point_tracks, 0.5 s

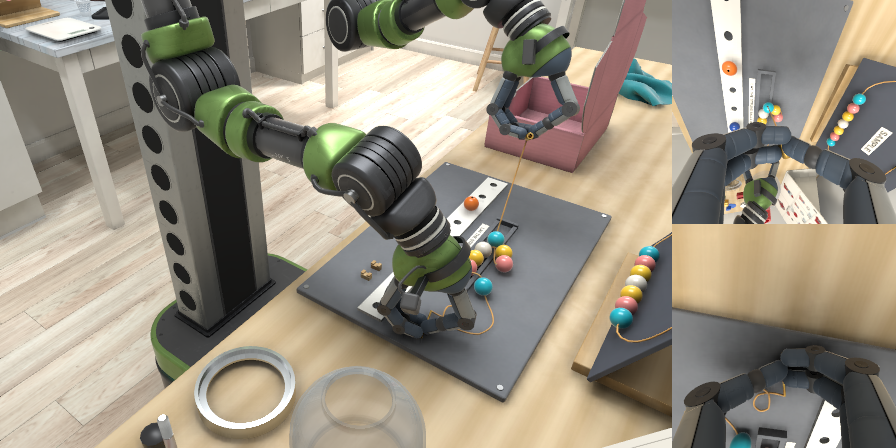R 111 138 699, 0 81 59, -94 -20 28, 0, tips 0 -5 128, 12 6 130, -12 5 131. L 276 -122 780, 1 97 24, 84 12 -53, 0, tips 0 7 129, 12 -3 128, -12 -9 131. Base. Camera 523, 0 -81 -59
0: (431.1, 258.5, 0.629)
1: (429.4, 332.9, 0.697)
2: (414.0, 328.9, 0.702)
3: (0.000, -0.005, 0.128)
4: (0.012, 0.006, 0.130)
5: (-0.012, 0.005, 0.131)
10: (535.0, 49.7, 0.751)
11: (535.6, 138.0, 0.774)
12: (521.2, 137.4, 0.785)
13: (0.000, 0.007, 0.129)
14: (0.012, -0.003, 0.128)
15: (-0.012, -0.009, 0.131)
base: (0.000, 0.000, 0.000)

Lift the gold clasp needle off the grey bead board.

0: (431.2, 258.5, 0.629)
1: (429.4, 332.9, 0.697)
2: (414.1, 328.8, 0.702)
3: (0.000, -0.009, 0.129)
4: (0.012, 0.009, 0.130)
5: (-0.012, 0.009, 0.131)
10: (535.0, 49.6, 0.751)
11: (535.6, 137.9, 0.775)
12: (521.2, 137.3, 0.785)
13: (0.000, 0.003, 0.127)
14: (0.012, -0.002, 0.127)
15: (-0.012, 0.003, 0.122)
